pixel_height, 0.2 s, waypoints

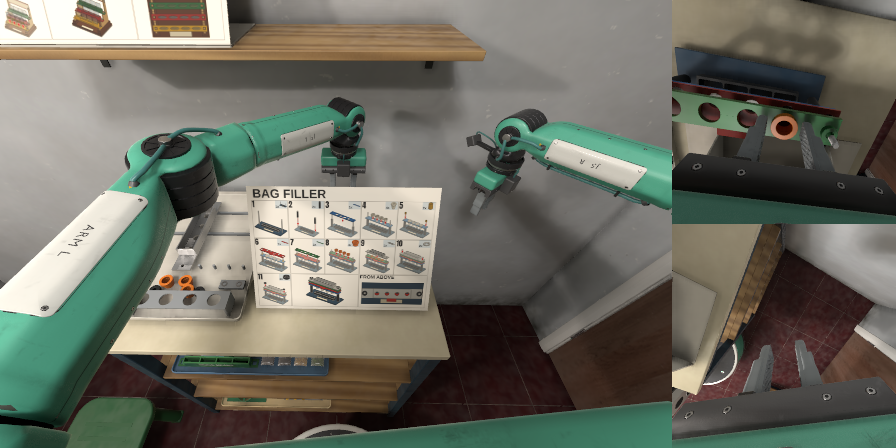R 369 469 511, 0 100 1, 80 0 60, 27. L 19 478 591, 0 100 0, 100 0 -3, 40. Base. Camera 627, 0 72 69, 100 0 0

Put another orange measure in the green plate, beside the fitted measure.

R479206158 L336184167500500500500 B500500500
